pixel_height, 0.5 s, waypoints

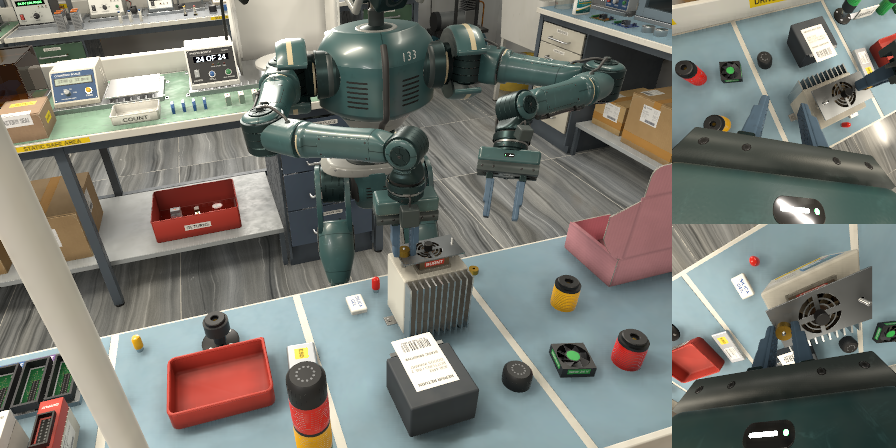R 98 573 766, 0 100 -1, 100 0 10, 20. L 285 527 804, -22 75 -63, -94 0 33, 41. Base. Camera 756, -3 55 83, 100 5 0

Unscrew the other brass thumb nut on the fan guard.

R403247183501412500515 L500212229 B500500500
